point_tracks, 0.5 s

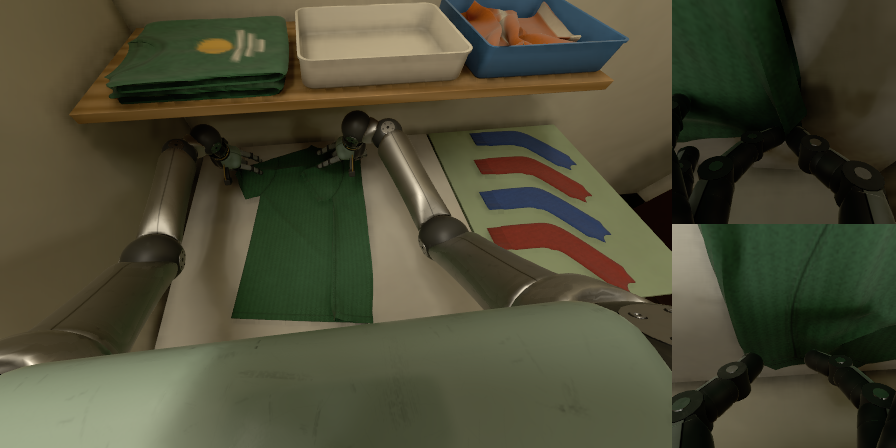R 40 -230 819, -5 5 100, -99 9 -5, 32, tips 0 -26 145, 23 101 131, 0 24 147, -23 101 131. L -358 -206 855, -5 8 100, -99 8 -5, 0, tips 0 11 146, 23 -77 145, 0 -6 148, -23 -77 145. Base. Head -6 59. Camera 1413, 0 -51 -86
0: (350.4, 144.0, 0.699)
1: (353.9, 156.8, 0.820)
2: (339.2, 157.9, 0.817)
3: (0.000, -0.026, 0.145)
4: (0.023, 0.101, 0.131)
5: (0.000, 0.024, 0.147)
6: (-0.023, 0.101, 0.131)
10: (223.3, 154.4, 0.735)
11: (234.6, 166.9, 0.854)
12: (240.1, 166.5, 0.855)
13: (0.000, 0.011, 0.146)
14: (0.023, -0.077, 0.145)
15: (0.000, -0.006, 0.148)
16: (-0.023, -0.077, 0.145)
base: (0.000, 0.000, 0.000)
head: (-0.110, 1.026)

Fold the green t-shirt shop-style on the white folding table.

0: (350.4, 143.9, 0.699)
1: (353.9, 156.7, 0.820)
2: (339.1, 157.9, 0.817)
3: (0.000, -0.025, 0.145)
4: (0.023, 0.103, 0.128)
6: (-0.023, 0.103, 0.128)
10: (234.2, 152.8, 0.738)
11: (244.0, 165.4, 0.857)
12: (249.5, 165.0, 0.858)
13: (0.000, -0.008, 0.137)
14: (0.023, -0.077, 0.146)
15: (0.000, 0.021, 0.133)
16: (-0.023, -0.078, 0.146)
base: (-0.003, 0.034, 0.000)
